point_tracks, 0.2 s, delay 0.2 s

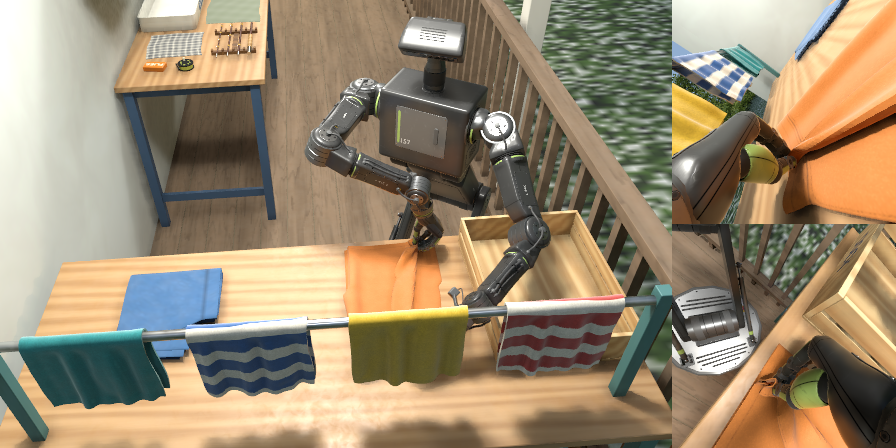R 254 54 1866, -37 71 60, 92 19 34, 0, tips 16 39 125, 22 52 126, 8 51 125, -12 47 122, -28 49 109. L 188 344 1548, -32 87 38, 94 22 28, 0, tips 19 -43 124, 18 -57 125, 7 -49 126, -12 -47 121, -27 -49 109. Base. Camera 2119, -3 -75 -66
0: (435.8, 212.6, 1.794)
1: (414.7, 240.1, 1.863)
2: (420.4, 241.2, 1.870)
3: (0.016, 0.039, 0.125)
4: (0.022, 0.052, 0.126)
5: (0.008, 0.051, 0.125)
6: (-0.012, 0.047, 0.122)
7: (-0.028, 0.049, 0.109)
10: (426.1, 319.9, 1.503)
11: (412.1, 358.6, 1.551)
12: (405.0, 357.3, 1.545)
13: (0.019, -0.043, 0.124)
14: (0.018, -0.057, 0.125)
15: (0.007, -0.049, 0.126)
16: (-0.012, -0.047, 0.121)
17: (-0.027, -0.049, 0.109)
base: (0.000, 0.000, 0.000)

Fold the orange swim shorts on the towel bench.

0: (436.5, 213.1, 1.796)
1: (415.2, 240.5, 1.865)
2: (420.9, 241.7, 1.872)
3: (0.020, 0.080, 0.102)
4: (0.019, 0.028, 0.114)
5: (0.005, 0.040, 0.119)
6: (-0.012, 0.046, 0.122)
10: (426.5, 320.0, 1.504)
11: (412.4, 358.6, 1.552)
12: (405.4, 357.4, 1.547)
13: (0.021, -0.079, 0.102)
14: (0.020, -0.037, 0.116)
15: (0.005, -0.038, 0.119)
16: (-0.012, -0.046, 0.122)
